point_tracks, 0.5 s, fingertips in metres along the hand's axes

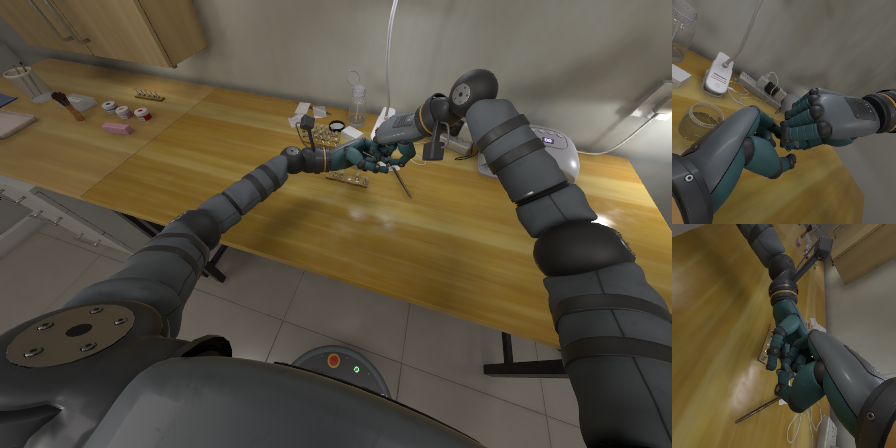R 124 -146 536, 10 39 92, -89 -38 26, 0, tips 17 36 107, 19 52 108, 6 43 73, -10 40 65, -21 39 58. L 120 -143 536, 88 46 -15, -47 73 -50, 10, tips 16 -28 124, 15 -64 125, 6 -43 74, -10 -40 66, -21 -39 60. Camera 1222, 0 -56 -83
0: (393.9, 121.8, 0.426)
1: (390.7, 163.4, 0.533)
2: (382.8, 160.8, 0.539)
3 thumb: (0.017, 0.036, 0.107)
4 index: (0.019, 0.052, 0.108)
5 middle: (0.006, 0.043, 0.073)
6 ring: (-0.010, 0.040, 0.065)
7 little: (-0.021, 0.039, 0.058)
10: (341.0, 142.7, 0.553)
11: (382.8, 167.0, 0.528)
12: (387.3, 159.5, 0.543)
13 thumb: (0.016, -0.028, 0.124)
14 index: (0.015, -0.064, 0.125)
15 middle: (0.006, -0.043, 0.074)
16 ring: (-0.010, -0.040, 0.066)
17 little: (-0.021, -0.039, 0.060)

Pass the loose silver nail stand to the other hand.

3 thumb: (0.017, 0.037, 0.106)
4 index: (0.019, 0.050, 0.108)
10: (340.7, 142.6, 0.553)
11: (383.1, 166.0, 0.530)
12: (386.6, 160.2, 0.541)
13 thumb: (0.016, -0.032, 0.124)
14 index: (0.016, -0.059, 0.125)
15 middle: (0.006, -0.043, 0.075)
16 ring: (-0.010, -0.041, 0.066)
